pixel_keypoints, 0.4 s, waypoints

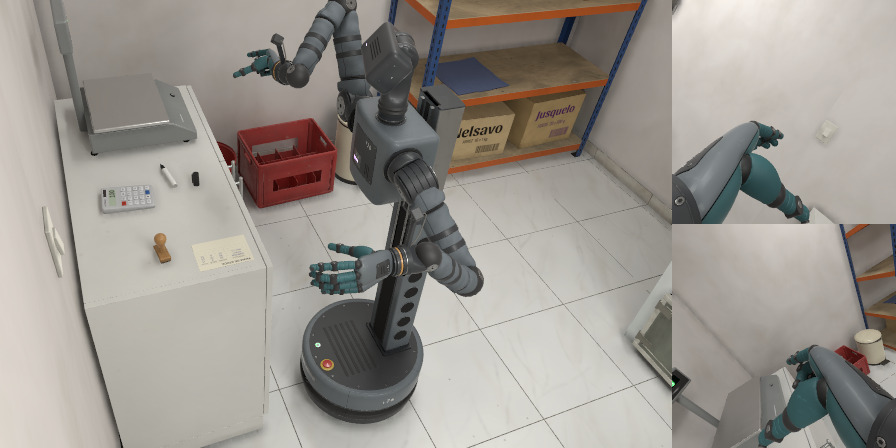R -261 -454 1744, -93 7 37, 23 -67 71, 72, tips 15 -12 123, 15 105 124, 6 44 74, -10 40 67, -21 38 60. L -23 70 1249, -96 -12 26, 29 -37 88, 96, tips 15 12 123, 21 -106 124, 4 -100 125, -13 -104 122, -28 -104 103. Camera 2011, 9 -74 -66

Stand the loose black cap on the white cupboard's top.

R445250500404272502413251498t500500500i500500500m500500500r500500499l500501499 L545562500494537491481564509i495500500m502557454r503565448l507566461
